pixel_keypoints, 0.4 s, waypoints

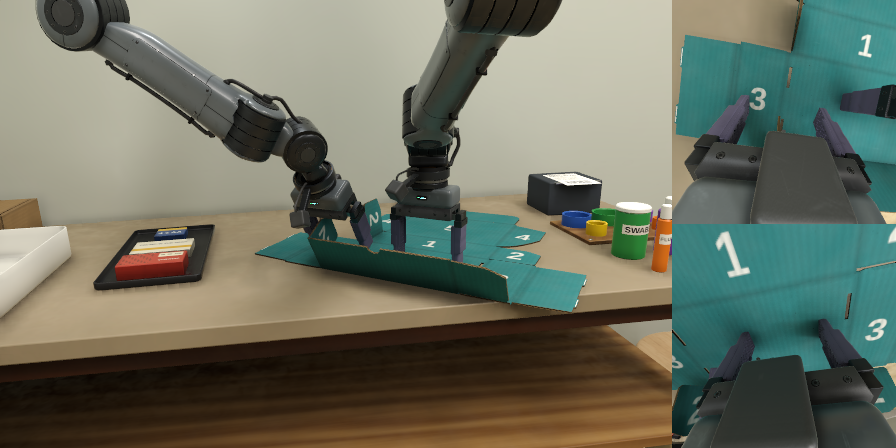R 156 55 882, 4 96 28, 85 11 -52, 94. L 8 25 928, 30 71 64, 85 11 -52, 94. Base. Camera 317, -4 -96 -28

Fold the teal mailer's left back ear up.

R589441493559537493621552493 L489453523536533522483521521 B500500500
